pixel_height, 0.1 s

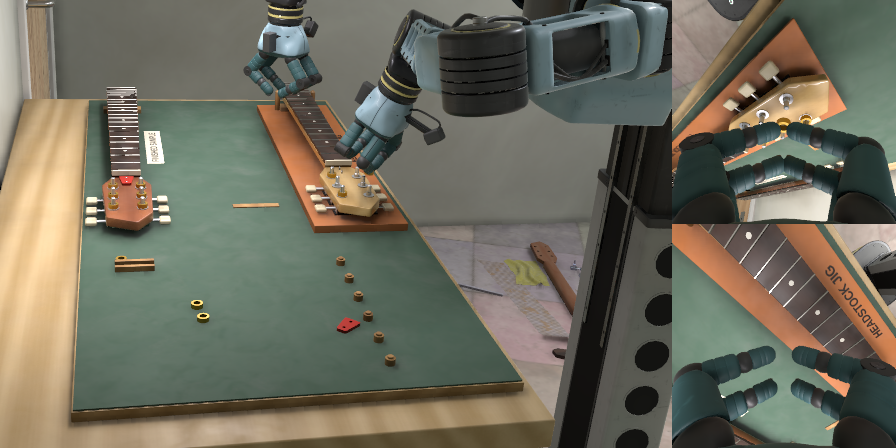R -63 472 1614, 0 100 0, 84 0 -54, 13, tips 19 -15 109, 19 15 109, -19 14 109, -19 -14 109. L 64 486 1326, -33 93 17, -46 0 -89, 4, tips 19 10 109, 19 -11 109, -19 -6 108, -19 6 108. Base. Camera 574, 3 40 92, 100 -7 0

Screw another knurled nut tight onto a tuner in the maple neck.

R280098102500500500499t500500500i500500500m500500500r500500500 L356170084500500500496t500496497i500508494m500504497r500495497 B500500500
